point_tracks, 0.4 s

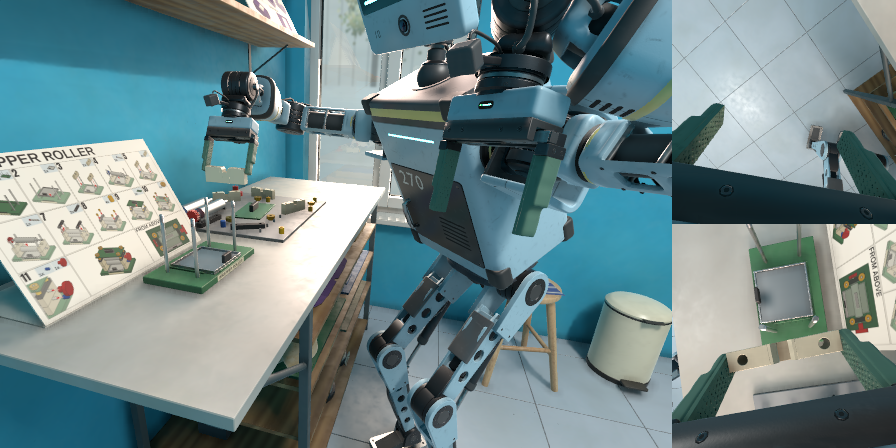R -262 -135 857, -12 99 -11, -98 -10 18, 99. L 153 -14 386, -18 97 16, -42 -23 88, 110. Base. Camera 370, 4 -95 -32
0: (233.6, 119.5, 0.870)
1: (249.3, 168.9, 0.846)
2: (203.4, 165.4, 0.867)
10: (504.7, 96.2, 0.367)
11: (435.9, 199.8, 0.443)
12: (529.6, 223.6, 0.329)
base: (0.000, 0.000, 0.000)

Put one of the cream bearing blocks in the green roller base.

0: (231.9, 124.0, 0.864)
1: (243.6, 174.1, 0.839)
2: (202.7, 170.0, 0.864)
10: (504.9, 95.8, 0.366)
11: (436.0, 199.5, 0.443)
12: (529.8, 223.3, 0.329)
